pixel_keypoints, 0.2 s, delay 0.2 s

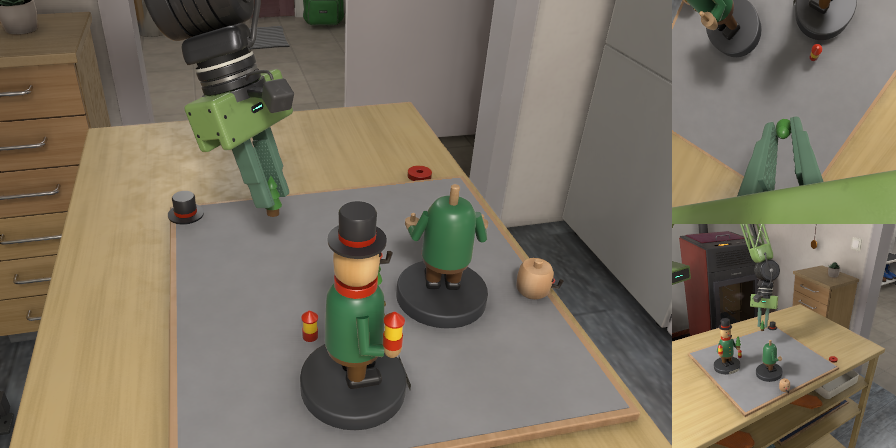R -71 -23 730, 28 88 38, -54 47 -70, 18. Camera 1319, 0 -83 -56

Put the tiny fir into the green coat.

R488295457528441458512461462
